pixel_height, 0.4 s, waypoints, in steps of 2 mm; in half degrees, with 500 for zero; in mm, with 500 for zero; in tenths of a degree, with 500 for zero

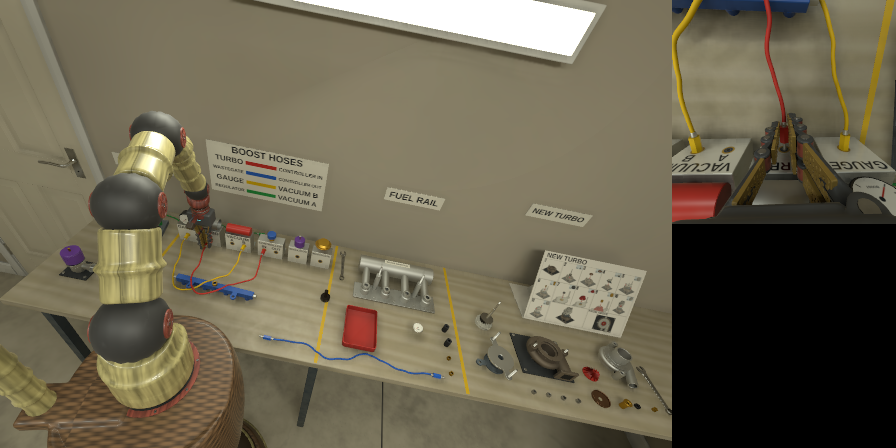R -400 965 925, 0 100 1, -99 0 10, 12. Base. Camera 1867, 10 64 76, 99 -15 0

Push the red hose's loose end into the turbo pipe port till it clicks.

R206241451500500500488 B500500500
